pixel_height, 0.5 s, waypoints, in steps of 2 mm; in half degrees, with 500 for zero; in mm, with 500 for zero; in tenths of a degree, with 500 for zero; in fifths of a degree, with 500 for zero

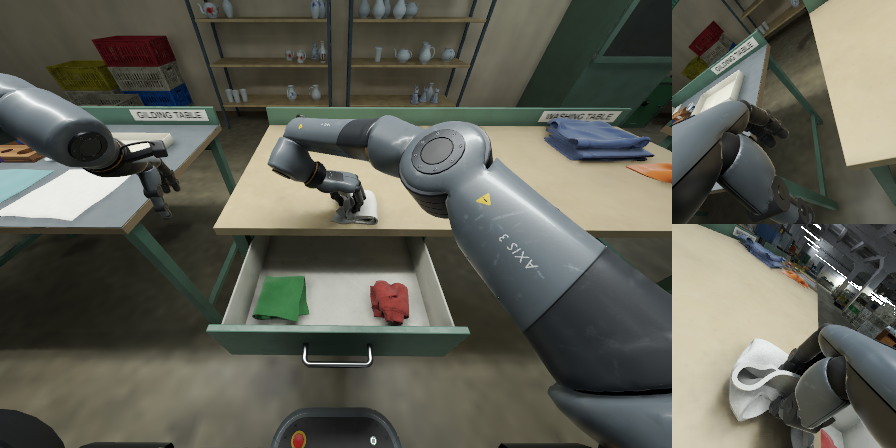R 42 409 494, 26 96 10, 96 -26 4, 9, tips 14 29 123, 24 55 125, 6 56 125, -13 52 122. L -374 313 392, -1 100 0, 37 1 -93, 80, tips 17 2 123, 28 -95 125, 6 -95 125, -17 -95 121. Base. Head 0 45. Camera 1237, 0 71 71, 100 0 0

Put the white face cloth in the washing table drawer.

R355191432499500507491t507539483i498477489m500486494r501495498 L167198462500500500499t500500500i500500500r500499500 B500500500
